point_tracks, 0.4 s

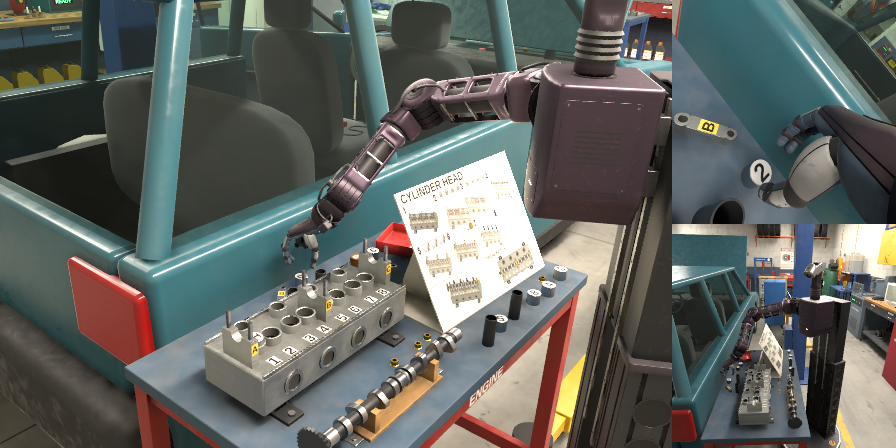R -79 84 1492, -2 91 41, -91 -19 38, 42, tips 13 12 104, 20 67 105, 6 67 106, -8 33 56, -18 33 50. Base. Camera 1559, 2 -91 -41
0: (300.0, 211.6, 1.443)
1: (312.5, 263.1, 1.480)
2: (288.0, 257.4, 1.503)
3: (0.013, 0.012, 0.104)
4: (0.020, 0.067, 0.105)
5: (0.006, 0.067, 0.106)
6: (-0.008, 0.033, 0.056)
7: (-0.018, 0.033, 0.050)
base: (0.000, 0.000, 0.000)

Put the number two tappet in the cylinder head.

0: (300.2, 213.3, 1.445)
1: (312.6, 264.8, 1.482)
2: (288.0, 258.9, 1.506)
3: (0.013, 0.011, 0.104)
4: (0.019, 0.067, 0.105)
7: (-0.018, 0.033, 0.049)
